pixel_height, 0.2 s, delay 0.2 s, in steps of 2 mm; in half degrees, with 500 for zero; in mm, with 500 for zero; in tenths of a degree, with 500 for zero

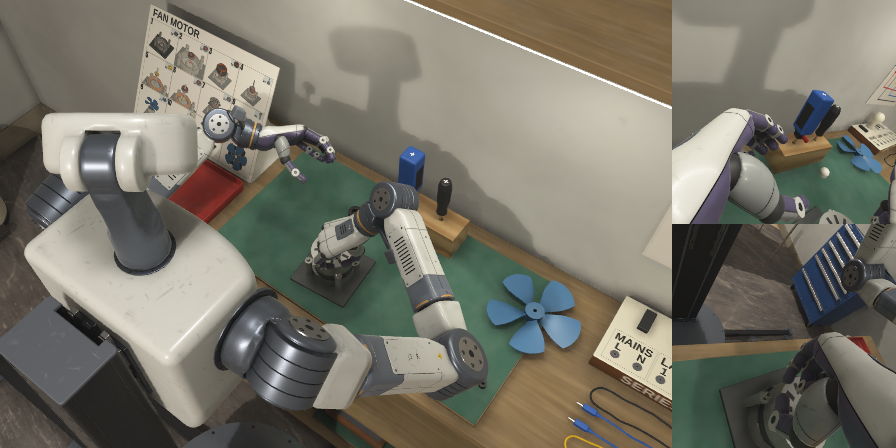R -27 1182 780, -5 100 7, -99 -4 -16, 4, tips 17 33 106, 18 60 107, 7 44 69, -10 41 60, -22 40 54. L -71 1088 974, 62 46 -63, -74 9 -66, 65, tips 15 -8 124, 21 -88 125, 4 -88 125, -12 -89 122, -27 -85 110. Base. Camera 2085, -2 80 60, 100 2 0

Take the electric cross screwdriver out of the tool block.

R344263462489531513501i500500500m499500504r500499506l501498504 L362158504483486476499t500501500i500502500m500500500r500501500l499498499 B500500500
